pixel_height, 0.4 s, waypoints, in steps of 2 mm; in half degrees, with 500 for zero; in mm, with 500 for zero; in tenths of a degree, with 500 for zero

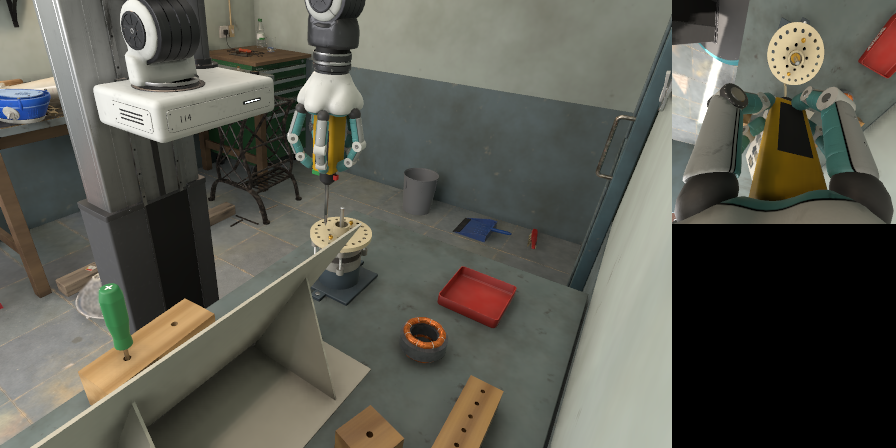R -3 272 695, -1 100 0, 41 1 -91, 39, tips 0 -30 145, 26 -8 145, 15 21 144, -16 21 145, -28 -11 145. Base. Camera 1408, 2 50 87, 100 -4 0

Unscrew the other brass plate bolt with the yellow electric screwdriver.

R282165573500496500485t500528483i465511474m480472475r522472475l536513474 B500500500
